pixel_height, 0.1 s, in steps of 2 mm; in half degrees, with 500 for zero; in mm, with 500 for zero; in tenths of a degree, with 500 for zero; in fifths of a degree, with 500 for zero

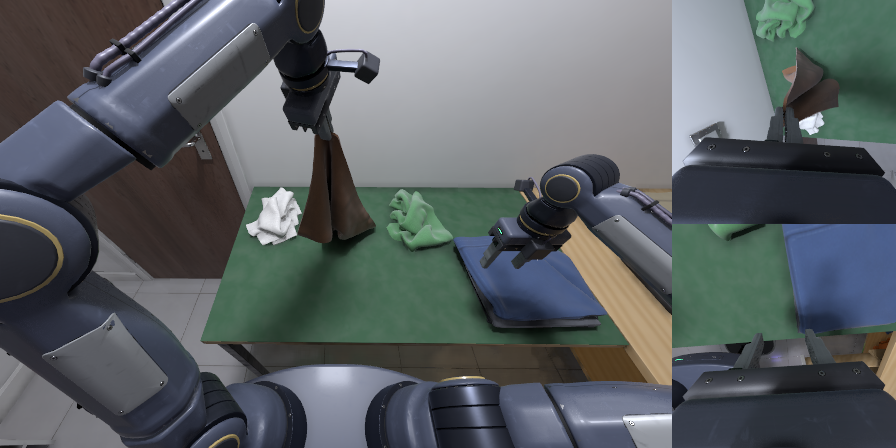R 361 459 290, 0 100 0, 100 0 -1, 60. L -19 235 438, 16 89 43, -32 46 -83, 3. Base. Head 0 49. Camera 1461, 0 75 66, 100 0 0

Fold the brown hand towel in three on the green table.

R501261501500500500500 L320116629511502495499 B500500500
